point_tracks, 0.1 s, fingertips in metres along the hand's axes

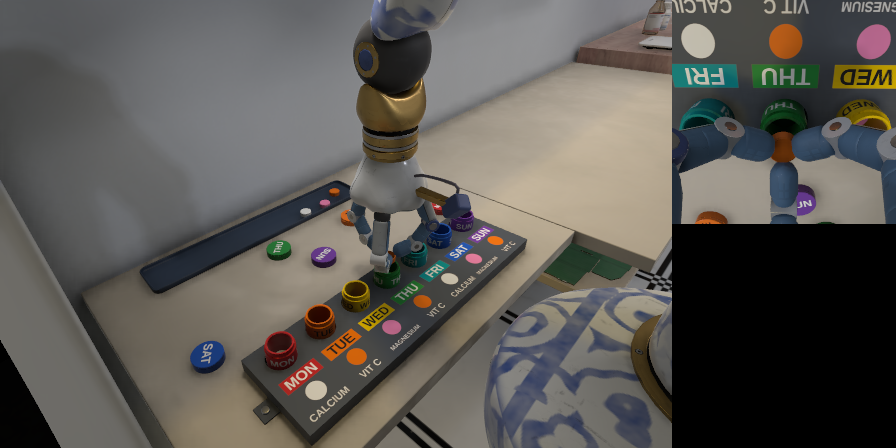R 67 43 536, 5 82 56, -97 17 -16, 14, tips 0 -15 132, 13 7 133, -12 7 132. Base. Camera 395, -5 -83 -56
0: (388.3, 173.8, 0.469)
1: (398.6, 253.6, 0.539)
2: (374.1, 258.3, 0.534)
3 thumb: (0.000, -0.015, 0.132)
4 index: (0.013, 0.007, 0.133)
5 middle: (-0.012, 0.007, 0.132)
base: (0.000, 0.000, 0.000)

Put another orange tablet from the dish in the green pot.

0: (387.2, 179.2, 0.473)
1: (392.8, 258.6, 0.543)
2: (378.3, 261.5, 0.539)
3 thumb: (0.000, -0.013, 0.130)
4 index: (0.010, 0.004, 0.131)
5 middle: (-0.009, 0.005, 0.130)
